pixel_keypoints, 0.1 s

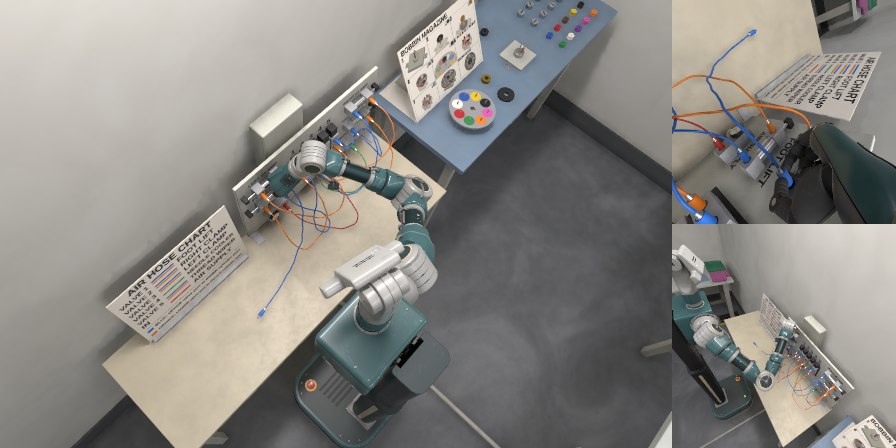R -162 -130 1589, -23 -21 95, -66 75 1, 1, tips 19 34 106, 19 57 108, 7 44 67, -10 40 60, -21 39 54. Base. Camera 1702, 4 -39 -92

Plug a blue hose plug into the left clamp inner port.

R450440501445429501443434501t501516492i503484490m500500497r500501498l500501498
